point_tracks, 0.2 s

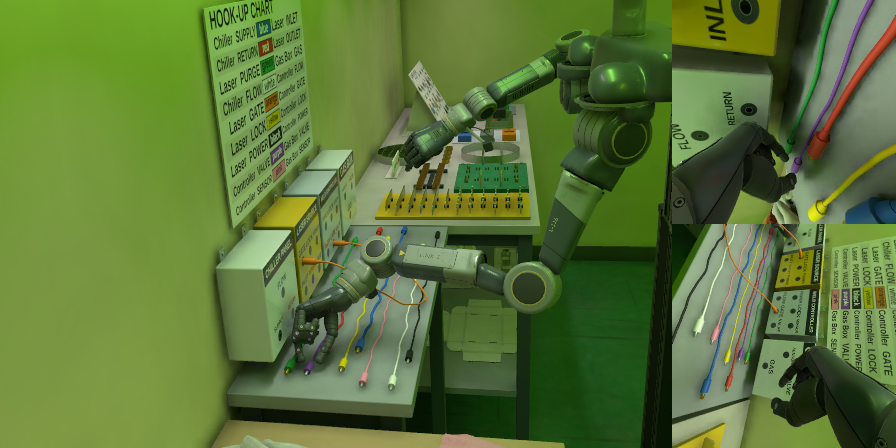R 207 -155 1917, -43 52 74, -73 29 -62, 10, tips 15 29 124, 15 64 125, 6 44 75, -10 40 66, -21 39 60. L -49 253 1375, -14 91 -40, 98 6 -20, 9, tips 15 -30 124, 15 -63 125, 6 -44 74, -10 -40 66, -22 -39 60. Base. Camera 730, -8 -94 -34
0: (436.2, 137.8, 1.828)
1: (416.0, 163.9, 1.926)
2: (408.6, 166.5, 1.907)
3: (0.015, 0.029, 0.124)
4: (0.015, 0.064, 0.125)
5: (0.006, 0.044, 0.075)
6: (-0.010, 0.040, 0.066)
7: (-0.021, 0.039, 0.060)
10: (318.5, 295.8, 1.423)
11: (316.7, 355.9, 1.372)
12: (302.2, 354.5, 1.378)
13: (0.015, -0.030, 0.124)
14: (0.015, -0.063, 0.125)
15: (0.006, -0.044, 0.074)
16: (-0.010, -0.040, 0.066)
17: (-0.022, -0.039, 0.060)
base: (0.000, 0.000, 0.000)

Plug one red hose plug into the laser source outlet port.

0: (436.3, 137.7, 1.828)
1: (416.1, 163.8, 1.926)
2: (408.7, 166.5, 1.907)
3: (0.015, 0.029, 0.125)
4: (0.015, 0.064, 0.126)
5: (0.006, 0.044, 0.074)
10: (319.1, 302.0, 1.427)
11: (317.1, 362.1, 1.377)
12: (302.7, 360.6, 1.383)
14: (0.015, -0.064, 0.125)
15: (0.006, -0.043, 0.074)
17: (-0.021, -0.039, 0.060)
